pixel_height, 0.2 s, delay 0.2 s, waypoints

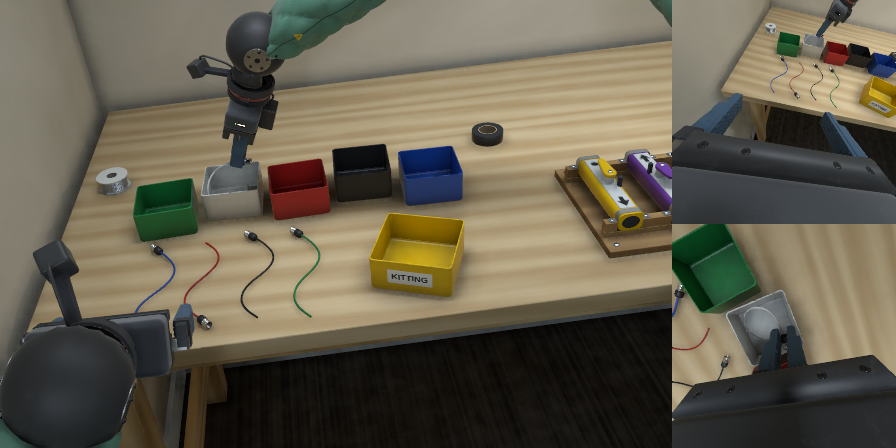R -209 559 1002, -31 94 17, 12 -14 98, 10. L -252 462 516, -16 49 86, 99 8 15, 110. Camera 635, -5 57 82, 100 9 0

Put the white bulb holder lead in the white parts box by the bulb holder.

R239170051501499502490 L121322174500500500500
